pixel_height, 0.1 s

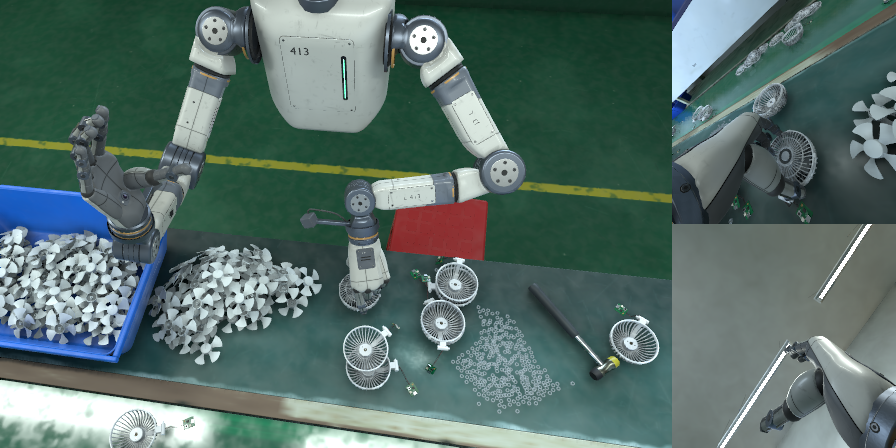R -266 466 400, 77 -64 2, -64 -76 10, 96, tips 15 -13 123, 21 106 124, 3 106 125, -13 107 122, -28 105 102. L 3 967 411, -1 100 1, -13 -1 99, 56, tips 15 3 125, 15 -93 125, 6 -44 69, -10 -40 61, -21 -40 55. Camera 1006, -4 86 51, 100 5 0

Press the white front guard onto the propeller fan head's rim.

R142144540t500499500i500501500m500500500r500499500l500500500 L359288042500500500485t500493501i500508501m500500497r500500499l500500499
